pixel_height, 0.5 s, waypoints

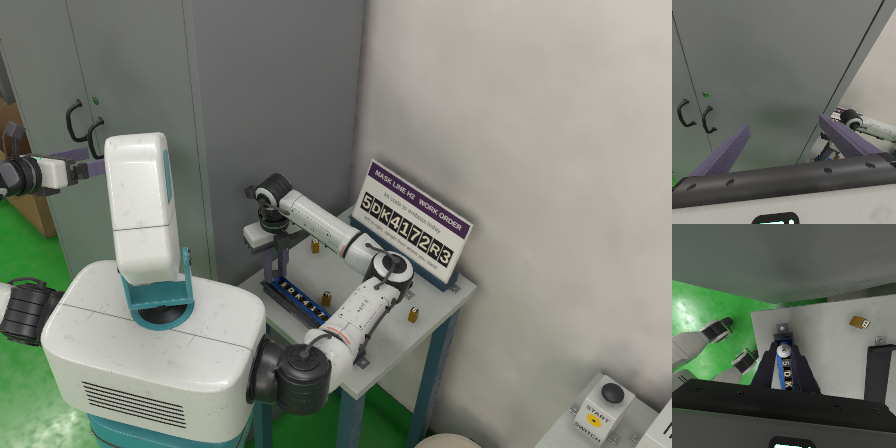R -73 1340 1137, 0 100 0, 86 0 51, 25. L -404 1001 1134, 57 37 73, 82 -34 -47, 128. Base. Camera 1405, 4 72 70, 100 -5 0

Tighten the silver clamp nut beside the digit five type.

R273272065500619500475 L104156404 B499500500
